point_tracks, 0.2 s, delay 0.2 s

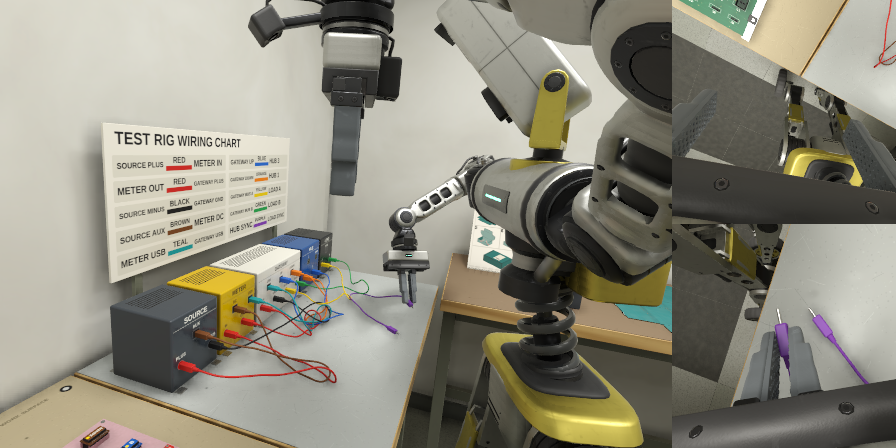R 185 189 983, 3 95 -30, -98 -3 -19, 10. L 10 -48 392, -6 98 20, 7 -20 98, 110. Base. Camera 453, 6 -98 -20
0: (404.0, 251.5, 1.019)
1: (413.5, 297.5, 0.986)
2: (402.3, 297.6, 0.980)
10: (353.4, 48.9, 0.368)
11: (347.0, 171.3, 0.455)
12: (341.4, 181.3, 0.328)
base: (0.000, 0.000, 0.000)

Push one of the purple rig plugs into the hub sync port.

0: (401.0, 237.2, 1.060)
1: (400.8, 280.9, 1.021)
2: (393.2, 280.0, 1.024)
10: (353.6, 48.5, 0.368)
11: (347.1, 171.0, 0.455)
12: (341.5, 180.8, 0.328)
